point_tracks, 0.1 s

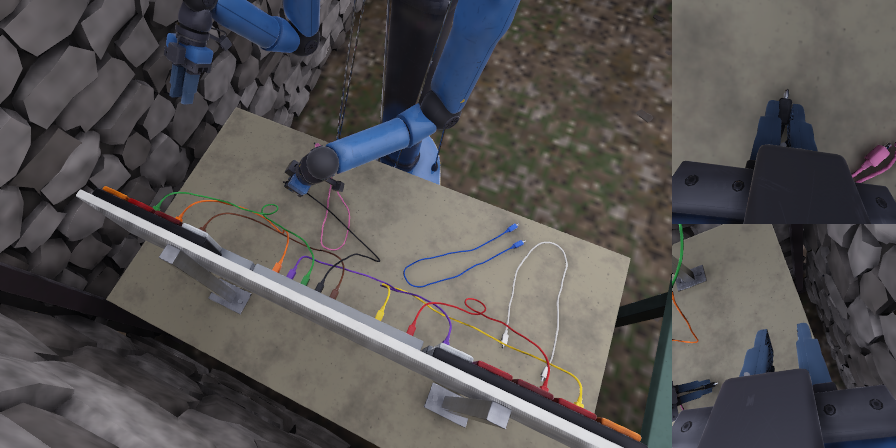R -359 -301 947, -35 79 50, -81 -53 26, 26. L -123 -112 1131, -41 12 90, 44 -84 32, 11. Base. Camera 1042, -5 -37 -93
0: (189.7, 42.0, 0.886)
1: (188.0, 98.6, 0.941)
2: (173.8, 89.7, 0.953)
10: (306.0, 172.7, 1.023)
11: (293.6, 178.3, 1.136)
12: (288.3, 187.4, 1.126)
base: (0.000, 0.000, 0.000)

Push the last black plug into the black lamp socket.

0: (189.9, 42.0, 0.886)
1: (188.2, 98.5, 0.940)
2: (174.0, 89.7, 0.952)
10: (319.8, 175.4, 0.979)
11: (302.3, 184.4, 1.087)
12: (299.7, 190.7, 1.081)
